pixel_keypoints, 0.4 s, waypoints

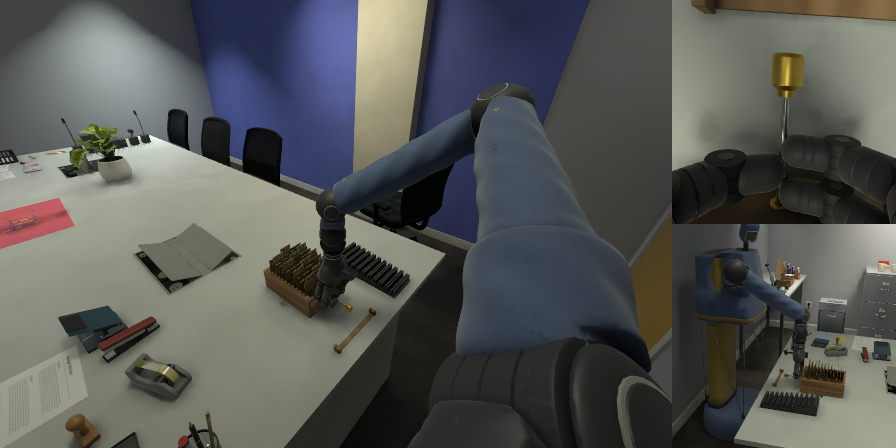R -8 253 923, 1 85 52, -65 40 -65, 0, tips 0 -11 159, 15 8 161, -15 8 161. Base. Head -44 31. Camera 1490, 0 -86 -52

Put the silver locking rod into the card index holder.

R496569501500606504494613497t500495500i500505500m500505500 B500500500 E500500
